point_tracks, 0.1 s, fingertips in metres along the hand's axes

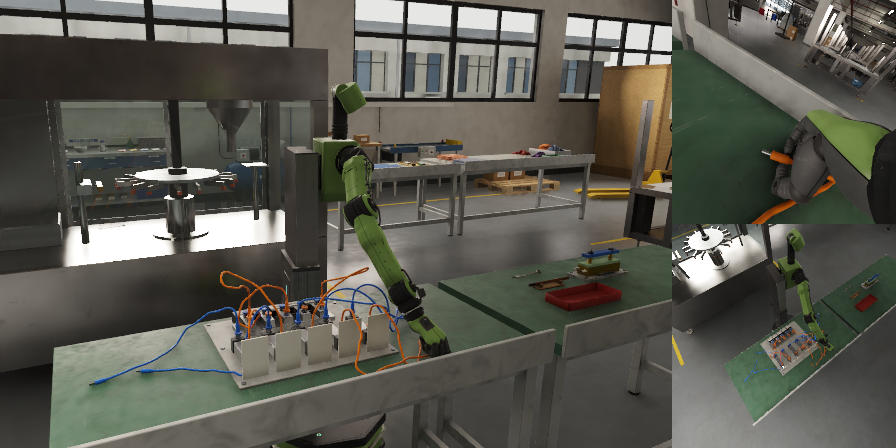R 301 403 1623, 13 92 36, 62 20 -76, 9, tips 17 30 106, 18 64 108, 7 43 75, -10 40 66. Base. Camera 1629, 1 -97 -24
0: (432.0, 322.5, 1.580)
1: (431.2, 354.8, 1.634)
2: (438.4, 358.5, 1.612)
3 thumb: (0.017, 0.030, 0.106)
4 index: (0.018, 0.064, 0.108)
5 middle: (0.007, 0.043, 0.075)
6 ring: (-0.010, 0.040, 0.066)
base: (0.000, 0.000, 0.000)

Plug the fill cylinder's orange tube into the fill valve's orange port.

0: (431.9, 322.4, 1.580)
1: (432.0, 355.2, 1.631)
2: (437.5, 358.0, 1.614)
3 thumb: (0.017, 0.035, 0.106)
4 index: (0.018, 0.059, 0.108)
5 middle: (0.006, 0.043, 0.075)
